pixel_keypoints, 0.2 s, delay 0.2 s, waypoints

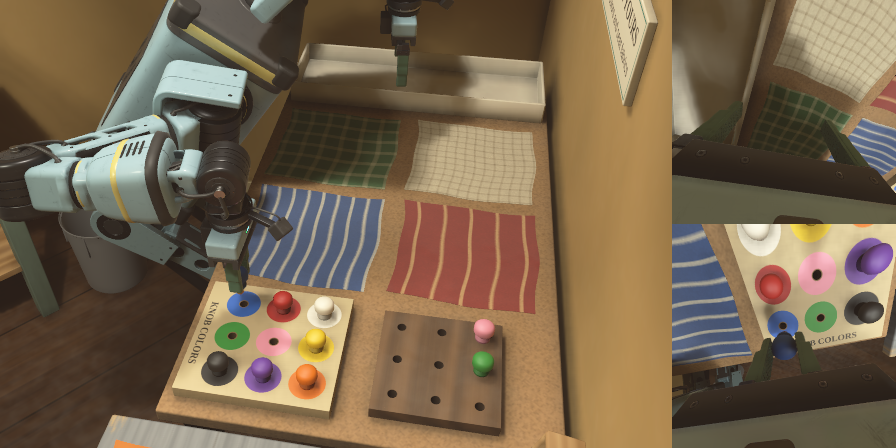R -155 83 1154, 1 74 67, -17 67 -73, 31. L 134 -329 1495, 1 74 67, -3 67 -74, 110. Base. Camera 1730, -1 -74 -67

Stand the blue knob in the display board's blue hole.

R396506511408572509401603512 L566181500 B500500500
